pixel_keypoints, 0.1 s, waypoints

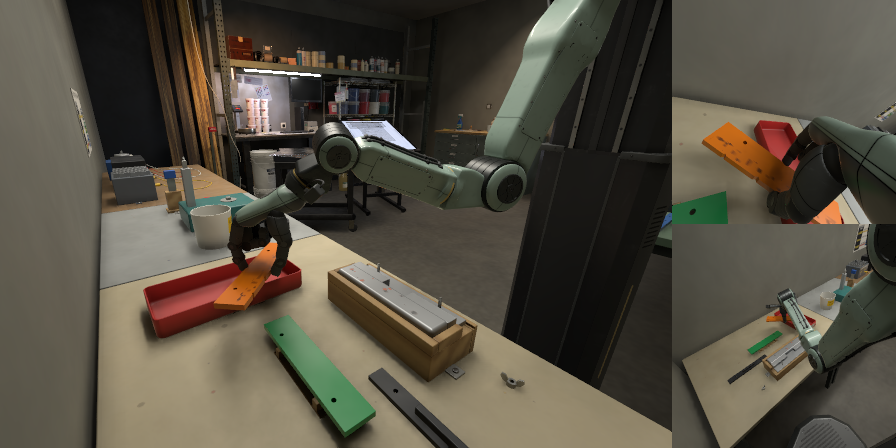R -145 79 594, -9 94 34, -99 -13 11, 27, tips 19 25 148, 19 89 150, 8 55 75, -14 52 68. Base. Camera 395, 0 -94 -34

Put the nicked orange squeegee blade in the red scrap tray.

R411466530419555530406549537t501519496i503482497m500500500r500500500 B501500500
